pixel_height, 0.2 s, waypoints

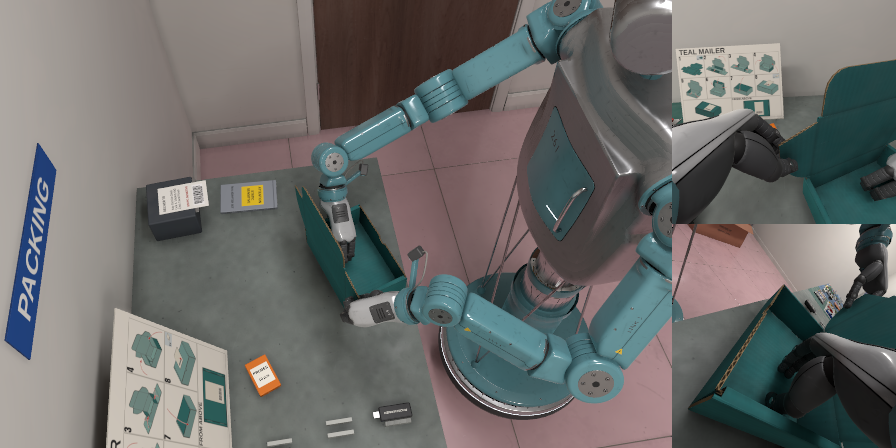R -13 1194 718, -11 99 -5, 26 -2 -97, 35, tips 16 24 123, 21 74 125, 4 75 125. L 17 1073 522, -26 79 55, 89 -1 45, 0, tips 15 -38 124, 21 -53 125, 4 -53 125. Base. Camera 1211, -2 84 55, 100 2 0

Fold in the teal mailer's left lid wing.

R340248003502499498505t499497501i501501501m500500500 L354301137500500500501t501485494i499508496m500504499 B500500500
